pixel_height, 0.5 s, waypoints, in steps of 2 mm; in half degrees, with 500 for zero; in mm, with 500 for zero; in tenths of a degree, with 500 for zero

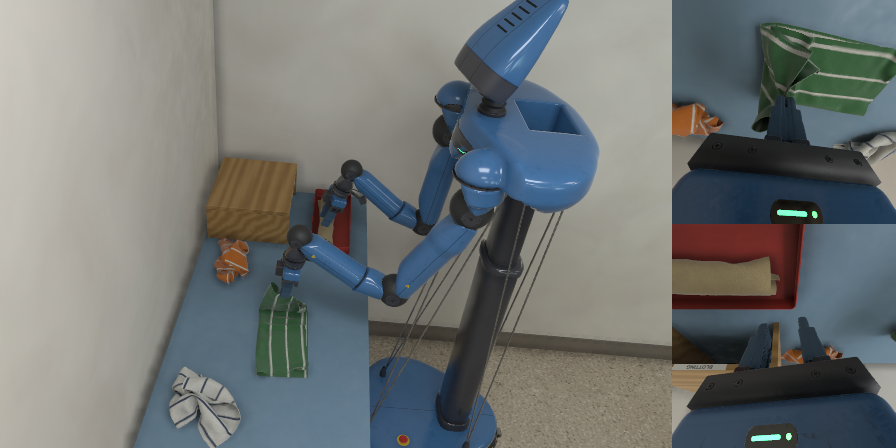R 68 1261 1756, -34 94 1, 14 6 -99, 40. L -47 1276 1373, -15 99 2, 4 2 -100, 2. Base. Camera 2245, 5 59 81, 100 -9 0

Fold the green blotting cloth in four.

R324218492 L284310483523500500498 B500500500
